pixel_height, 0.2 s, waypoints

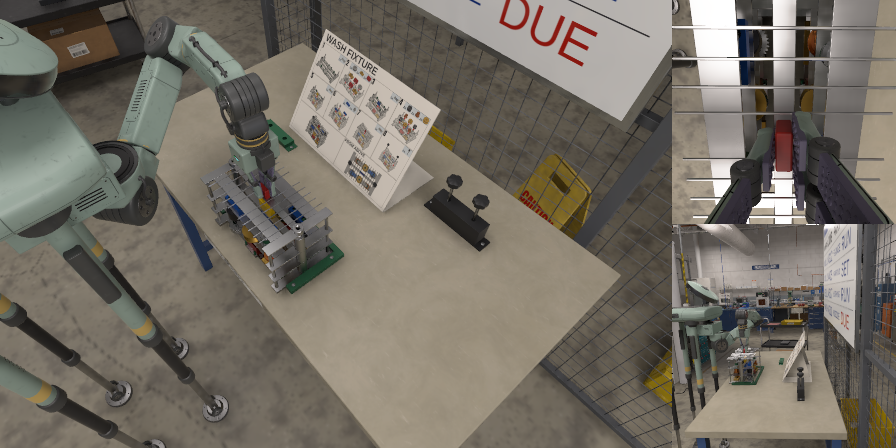R -161 766 647, 0 100 0, 77 0 64, 12. Base. Camera 958, 0 81 58, 100 0 0

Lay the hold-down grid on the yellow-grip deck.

R262187192500500500488 B500500500
